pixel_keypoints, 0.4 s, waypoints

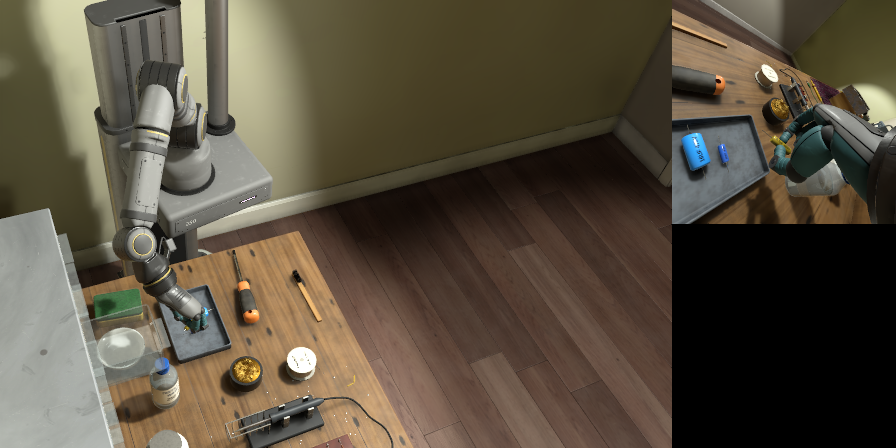R -288 205 1443, -8 69 72, 84 43 -32, 0, tips 15 29 90, 16 46 92, 5 38 54. Camera 2191, 11 -65 -75

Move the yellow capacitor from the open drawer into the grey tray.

R350601512349652512360660512t501504499i501496498m500500500
